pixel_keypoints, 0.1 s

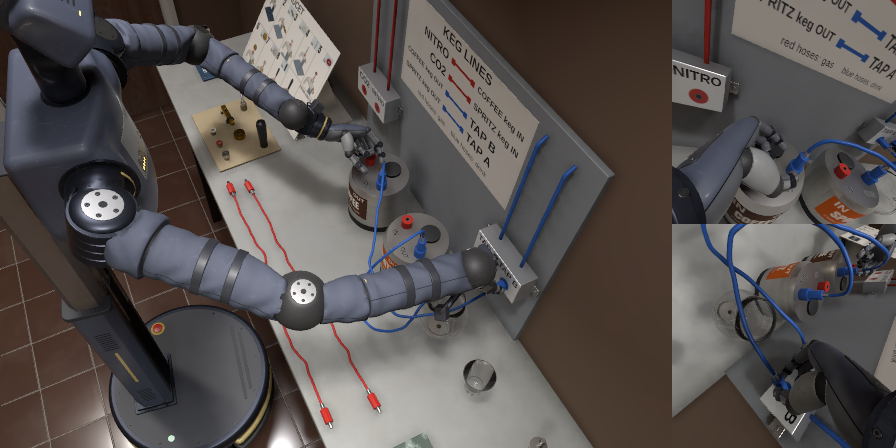R 327 128 1229, 71 43 56, -39 -43 82, 3, tips 15 34 124, 16 61 125, 6 44 66, -10 42 58, -22 41 52. L 88 -145 1445, 50 86 1, -82 48 -32, 21, tips 15 -22 124, 15 -72 125, 7 -43 74, -10 -41 65, -21 -39 60. Base. Camera 2180, 0 -57 -82

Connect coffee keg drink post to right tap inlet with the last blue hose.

R628553499664592501659585497t506538480i507464479m500500498r500501498l500500499 L510345500530414501541405499t500500500i500500500m500500500r500500499l500500500 B500500500
